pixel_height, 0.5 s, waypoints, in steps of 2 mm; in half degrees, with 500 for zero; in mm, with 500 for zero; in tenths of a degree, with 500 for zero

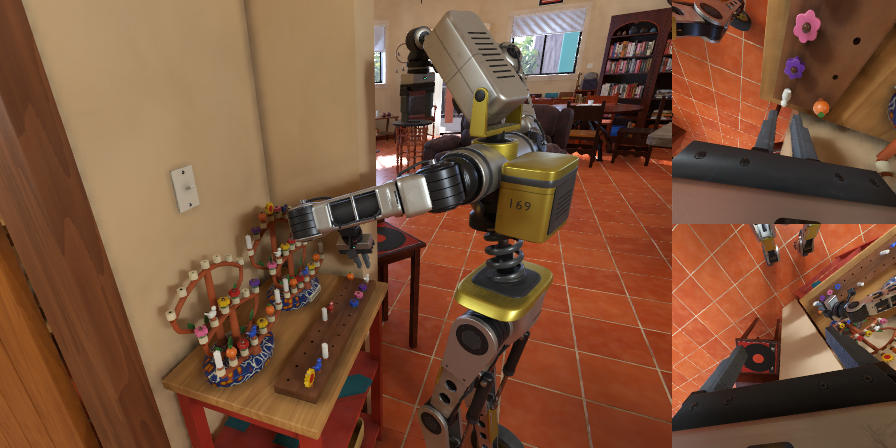R 240 127 1142, 0 100 0, -72 0 -69, 110. L 59 597 1084, 26 93 27, -92 16 35, 20. Base. Camera 1456, -2 38 92, 100 6 0

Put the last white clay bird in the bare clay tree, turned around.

R416115664 L365278401500499500500 B500500500
